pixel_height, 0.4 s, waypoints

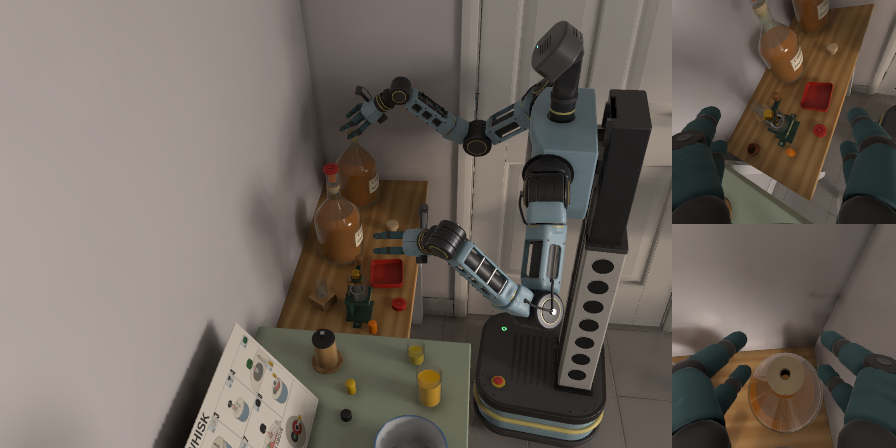R -66 1059 1774, -76 61 21, 26 0 97, 67, tips 19 -41 131, 19 41 131, -19 42 131, -19 -42 131. L 56 1039 1143, -40 62 67, 91 35 22, 112, tips 19 66 131, 19 -66 131, -19 -66 131, -19 66 131. Base. Camera 1364, -7 64 77, 99 11 0

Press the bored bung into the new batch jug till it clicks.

R346130307500500500501t500500500i500500500m500500500r500500500 L401244325500500500500
